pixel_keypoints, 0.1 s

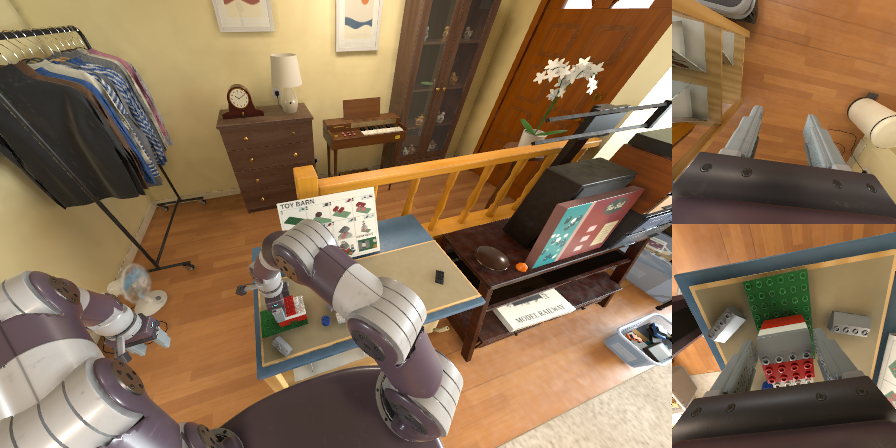R -192 281 756, 0 72 69, -31 -66 69, 71. L -540 362 666, 1 73 68, -95 23 -23, 53. Base. Camera 821, 0 -73 -69

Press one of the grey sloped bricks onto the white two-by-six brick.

R436595499445644494441603503 L304649508310683502346666511 B500500500
